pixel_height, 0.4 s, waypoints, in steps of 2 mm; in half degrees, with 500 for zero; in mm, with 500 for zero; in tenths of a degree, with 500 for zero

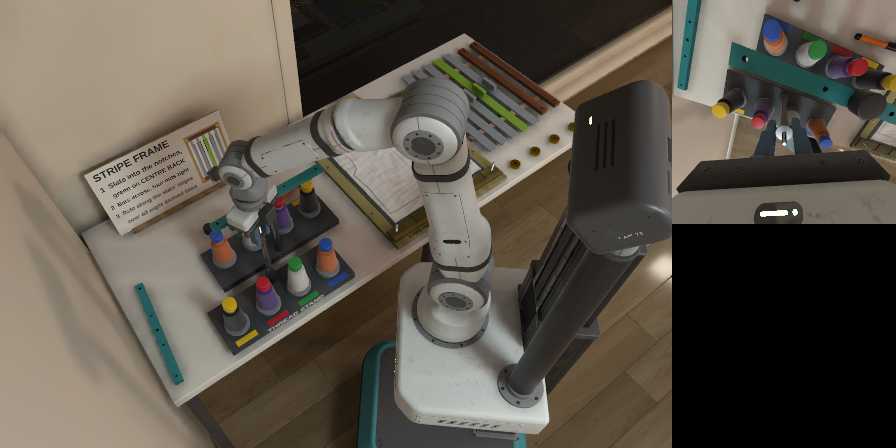R -195 980 666, 0 100 0, 50 -1 87, 22. Base. Camera 1998, -3 82 57, 100 4 0

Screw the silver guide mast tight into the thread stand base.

R260235509500603500497 B500500500
